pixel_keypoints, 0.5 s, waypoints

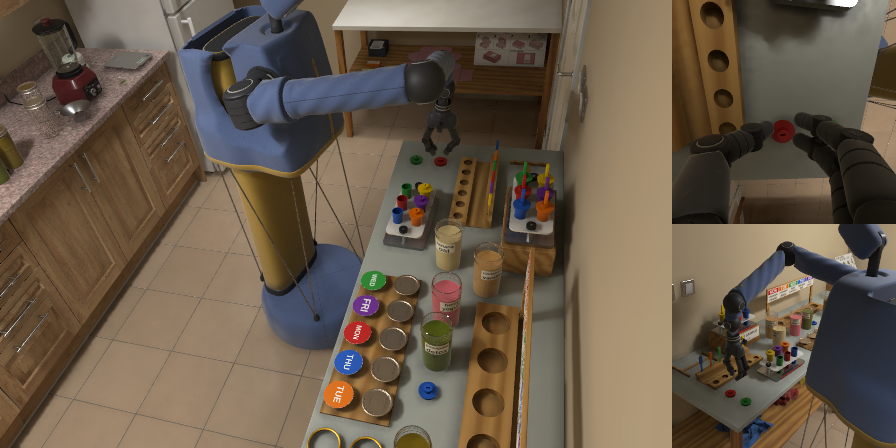R 397 -285 2162, 7 73 68, -95 -17 28, 25, tips 0 -25 176, 15 23 178, -15 23 178. Base. Camera 1397, -11 -73 -68

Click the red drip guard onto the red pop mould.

R606347520608386520599384519t500500500i500500500m500500500 B500500500
